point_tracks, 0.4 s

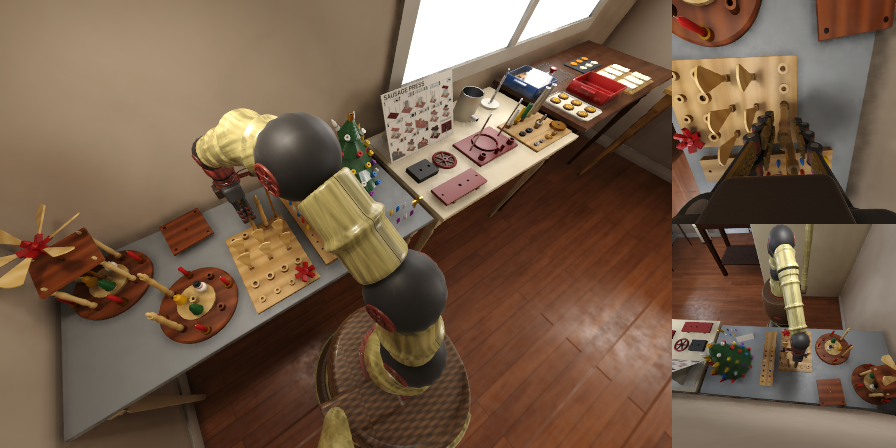R -313 -39 854, 1 51 86, -54 -72 43, 31. Base. Camera 1590, 0 -54 -84
0: (232.5, 190.3, 0.751)
1: (248.0, 217.0, 0.843)
2: (242.5, 206.7, 0.865)
base: (0.000, 0.000, 0.000)

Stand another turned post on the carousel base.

0: (232.5, 190.3, 0.750)
1: (246.3, 213.8, 0.849)
2: (244.1, 209.8, 0.858)
